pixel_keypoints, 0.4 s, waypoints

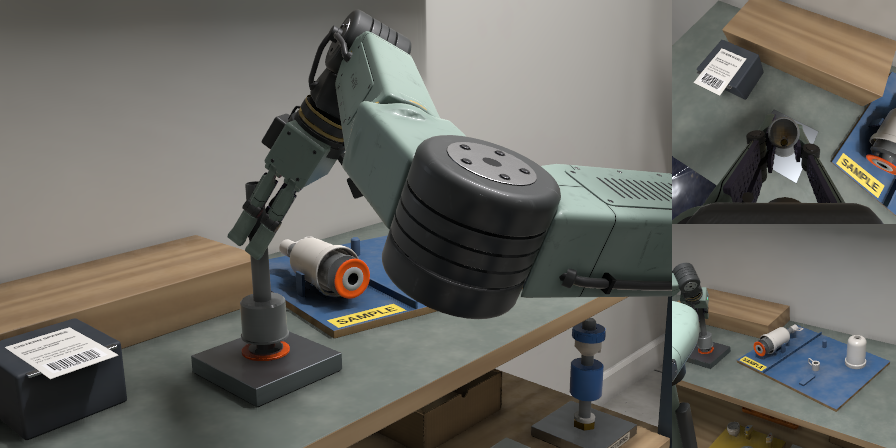R -92 10 922, -51 76 40, 34 -25 91, 19. Camera 421, -4 -97 -26

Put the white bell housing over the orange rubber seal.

R471391500408525488431503513
